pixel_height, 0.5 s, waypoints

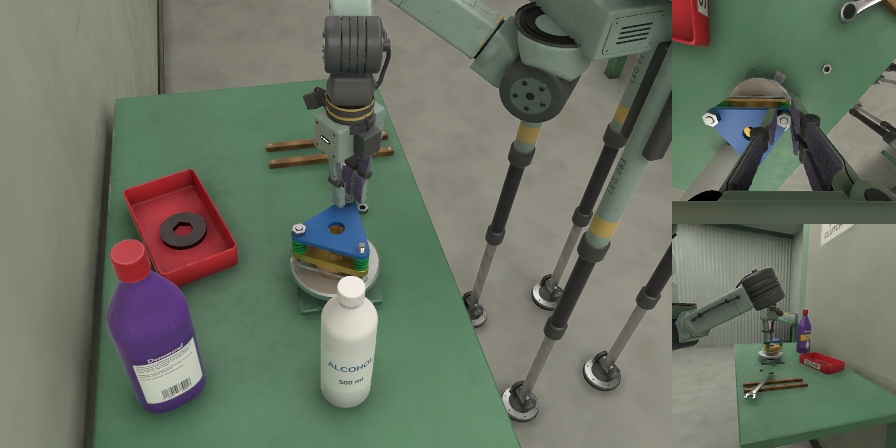R 29 676 697, 0 100 0, 75 0 66, 17. Base. Camera 816, 1 73 68, 100 -2 0

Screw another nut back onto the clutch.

R346190140500550500495 B500500500
